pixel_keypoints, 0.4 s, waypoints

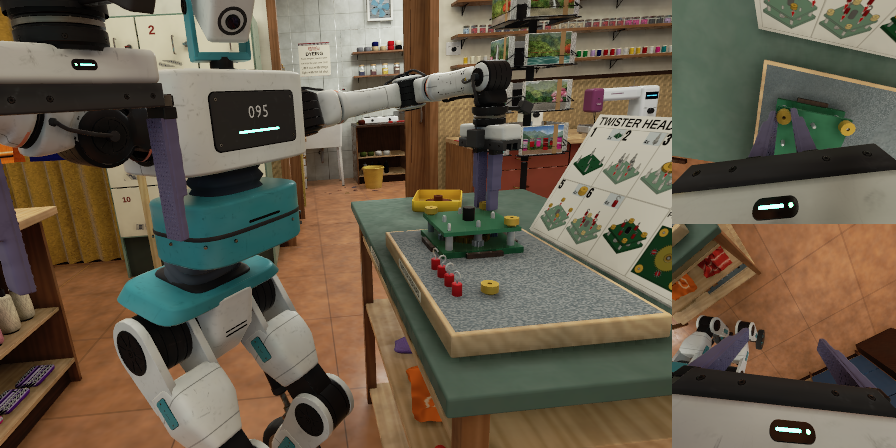R -201 22 382, 6 96 28, -57 26 -78, 128. L 323 -46 929, 6 96 28, 41 23 -88, 25. Base. Camera 333, -6 -96 -28

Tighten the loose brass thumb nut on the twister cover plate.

R243326500 L650383500647468513649465487 B500500500
